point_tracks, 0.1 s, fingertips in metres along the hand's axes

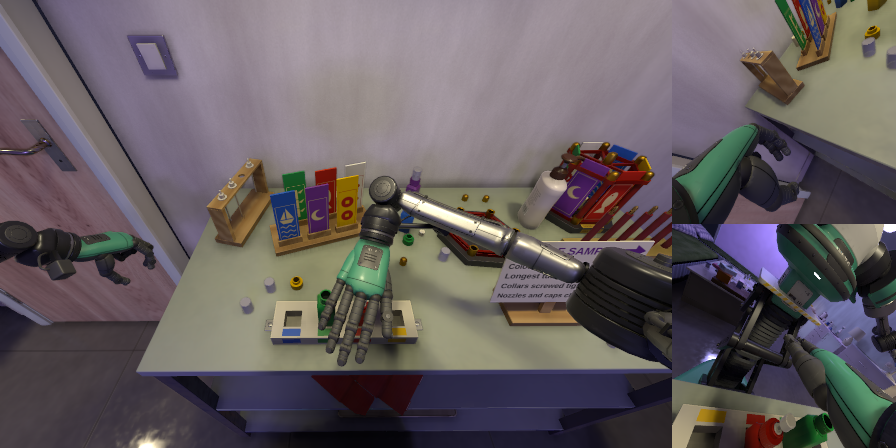R 51 167 479, -10 88 46, -33 41 -85, 30, tips 55 104 74, 27 144 97, 4 154 102, -17 145 97, -40 123 85. L -459 109 624, 0 71 70, -50 61 -61, 39, tips 15 -20 124, 24 -74 126, 6 -73 125, -10 -40 66, -21 -39 60. Base. Head 0 40. Camera 1362, 0 -72 -70
0: (375.8, 262.4, 0.423)
1: (367.3, 308.3, 0.500)
2: (360.7, 328.2, 0.457)
3 thumb: (0.055, 0.104, 0.074)
4 index: (0.027, 0.144, 0.097)
5 middle: (0.004, 0.154, 0.102)
6 ring: (-0.017, 0.145, 0.097)
7 little: (-0.040, 0.123, 0.085)
10: (104.6, 235.0, 0.539)
11: (123.1, 279.8, 0.606)
12: (147.5, 261.6, 0.642)
13 thumb: (0.015, -0.020, 0.124)
14 index: (0.024, -0.074, 0.126)
15 middle: (0.006, -0.073, 0.125)
16 ring: (-0.010, -0.040, 0.066)
17 little: (-0.021, -0.039, 0.060)
base: (0.000, 0.000, 0.000)
head: (0.000, 0.705)

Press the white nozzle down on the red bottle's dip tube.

0: (377.1, 277.6, 0.440)
1: (366.3, 326.5, 0.504)
2: (360.2, 345.2, 0.459)
5 middle: (0.004, 0.154, 0.101)
6 ring: (-0.018, 0.145, 0.097)
7 little: (-0.039, 0.123, 0.086)
10: (104.6, 235.0, 0.540)
11: (123.2, 279.7, 0.606)
12: (147.5, 261.6, 0.642)
16 ring: (-0.010, -0.040, 0.065)
